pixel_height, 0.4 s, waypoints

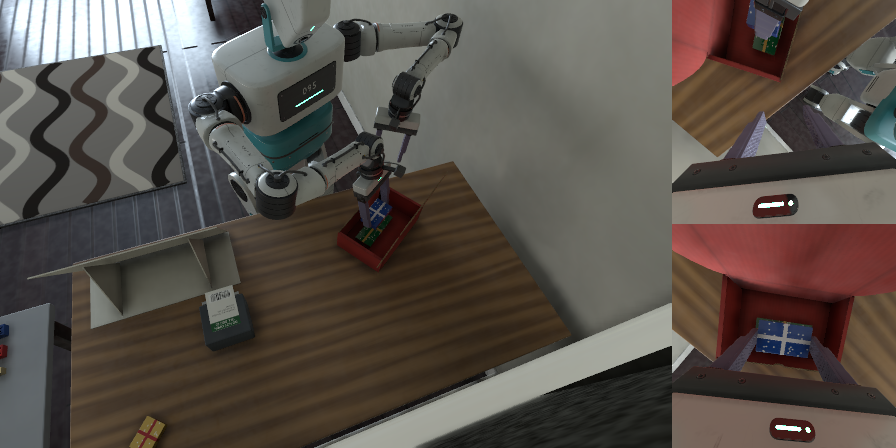R 157 939 626, 19 97 -14, -59 0 -81, 94. L 198 890 816, -5 100 -5, -98 -4 18, 70. Base. Camera 1042, 3 85 52, 100 -3 0

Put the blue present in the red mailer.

R373221042500500500498 L386154152 B500500500
